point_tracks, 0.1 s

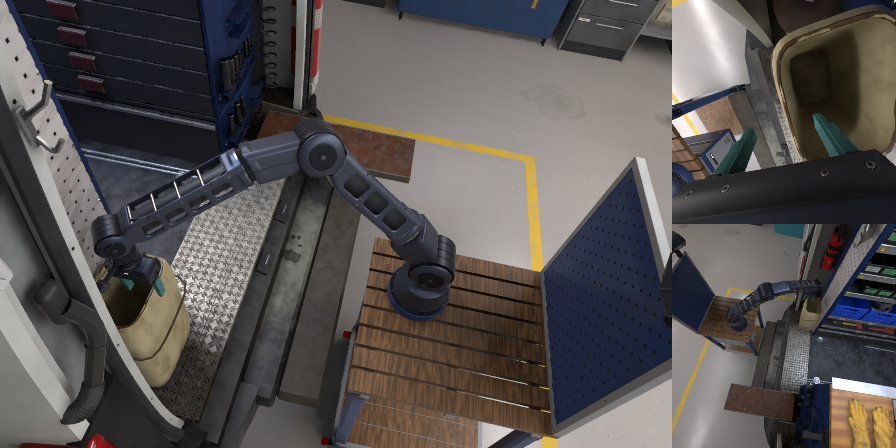R -496 166 1252, 2 62 78, -97 -17 16, 80. Camera 2241, 9 -60 -80
0: (127.7, 261.1, 1.158)
1: (161.7, 290.6, 1.244)
2: (126.8, 283.2, 1.260)

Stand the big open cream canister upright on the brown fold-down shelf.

0: (128.7, 261.8, 1.163)
1: (162.5, 291.2, 1.249)
2: (127.7, 283.8, 1.265)
